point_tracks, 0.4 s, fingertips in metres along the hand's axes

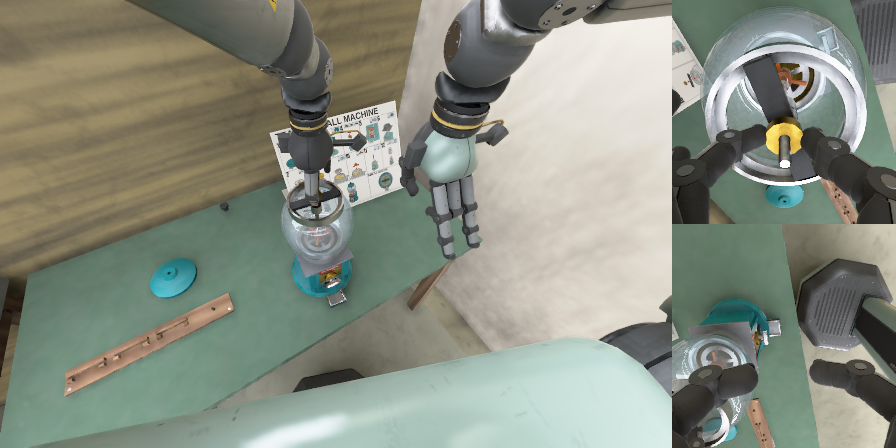R 143 -34 425, -1 60 80, 40 74 -55, 33, tips 0 -26 129, 23 98 133, 0 24 131, -23 100 132. L -44 -67 522, -1 61 79, -2 79 -61, 21, tips 0 21 144, 23 -77 145, 0 -18 146, -23 -78 145. Base. Camera 725, 0 -60 -80
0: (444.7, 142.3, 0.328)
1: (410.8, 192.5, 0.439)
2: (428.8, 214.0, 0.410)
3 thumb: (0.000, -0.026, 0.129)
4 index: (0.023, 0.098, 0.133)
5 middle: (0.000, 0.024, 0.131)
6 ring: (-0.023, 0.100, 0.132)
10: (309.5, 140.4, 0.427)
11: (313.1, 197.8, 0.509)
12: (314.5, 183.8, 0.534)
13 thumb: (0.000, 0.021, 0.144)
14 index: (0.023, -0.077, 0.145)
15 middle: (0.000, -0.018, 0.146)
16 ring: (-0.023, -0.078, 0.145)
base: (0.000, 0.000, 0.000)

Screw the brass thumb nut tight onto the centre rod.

0: (444.4, 142.3, 0.328)
1: (410.6, 192.5, 0.439)
2: (428.6, 213.9, 0.410)
4 index: (0.023, 0.102, 0.129)
6 ring: (-0.023, 0.104, 0.128)
10: (308.5, 140.8, 0.426)
11: (313.5, 198.1, 0.509)
12: (312.5, 183.8, 0.534)
13 thumb: (0.000, 0.022, 0.145)
15 middle: (0.000, -0.019, 0.146)
16 ring: (-0.023, -0.077, 0.146)
